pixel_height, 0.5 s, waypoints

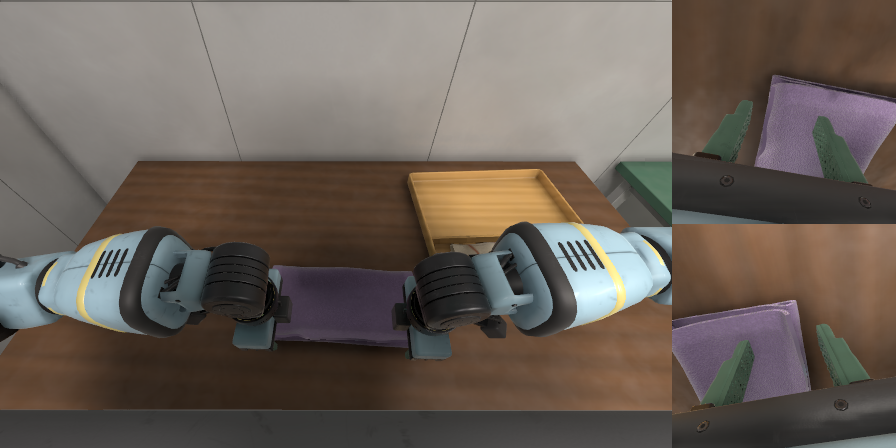R 130 510 179, 0 99 12, -3 12 -99, 61. L -112 509 192, 2 99 12, 3 -12 99, 59. Base. Head 0 50. Camera 559, 0 77 64, 100 0 0

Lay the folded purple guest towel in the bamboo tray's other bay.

R407335020500500500484 L273328021500500501486 B500500500
